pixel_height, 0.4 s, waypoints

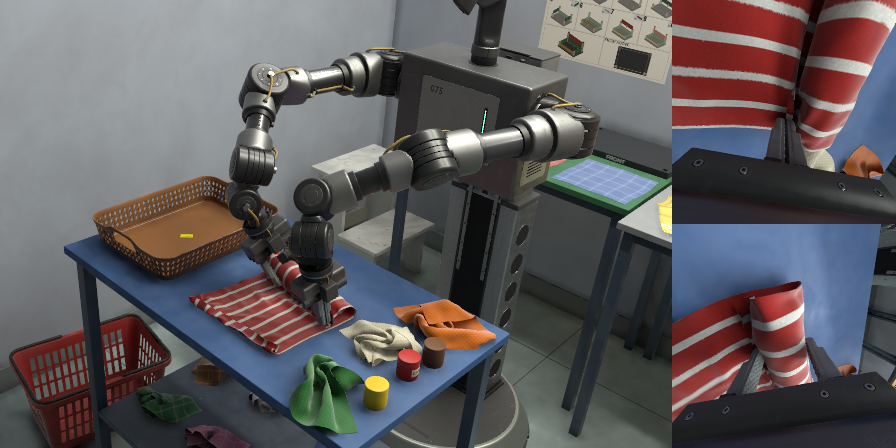R -49 907 1477, 49 87 6, 70 -43 57, 59. L 36 923 1325, 16 98 13, 75 -21 62, 2. Base. Camera 947, 3 47 88, 100 -7 0

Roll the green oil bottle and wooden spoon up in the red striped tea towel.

R285271041514500483490 L321319021500500500502 B500500500
